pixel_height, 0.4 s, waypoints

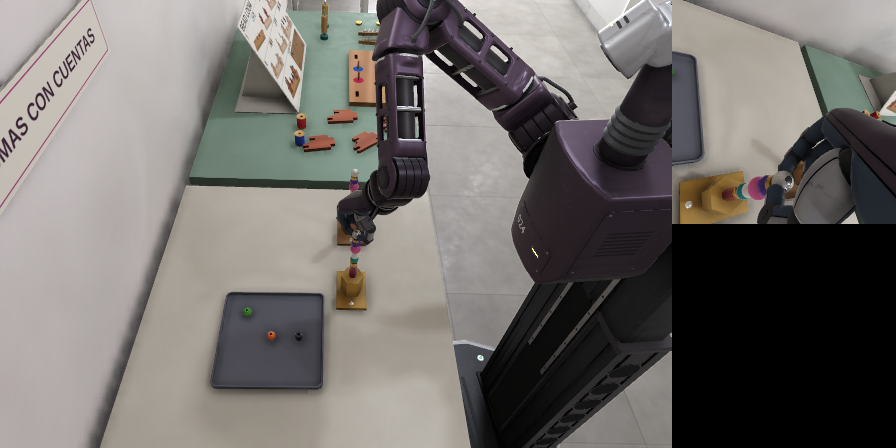R 53 658 560, 10 99 -10, -69 14 71, 6, tips 16 24 91, 16 47 92, 6 38 53, -8 36 47, -18 35 43. Base. Camera 832, 2 74 67, 100 -3 0

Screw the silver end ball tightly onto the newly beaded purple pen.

R356236173500585500494t498503498i502493496m500500501r500499500l501499501 B500500500
